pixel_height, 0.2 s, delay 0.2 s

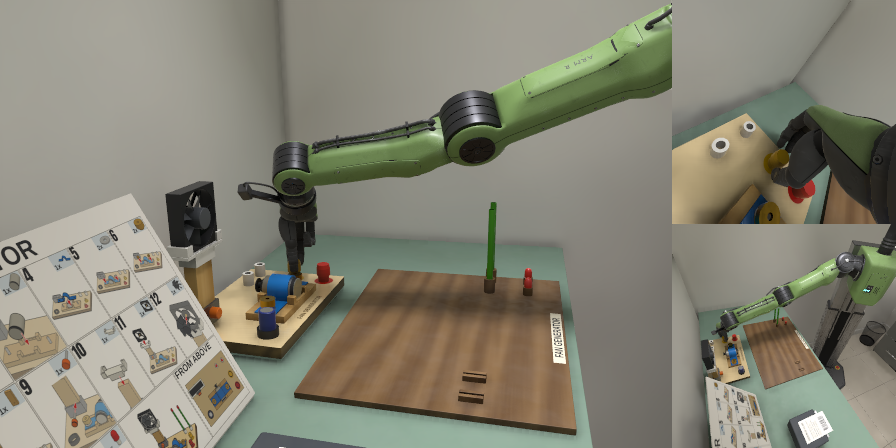R -89 373 1096, 0 100 1, 1 -1 100, 32, tips 14 23 124, 24 70 125, 6 70 125, -10 40 65. Base. Camera 428, -1 27 96, 100 3 0

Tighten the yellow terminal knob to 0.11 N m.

R293261055508440469501t500501500i500500500m500500500r500500501 B500500500
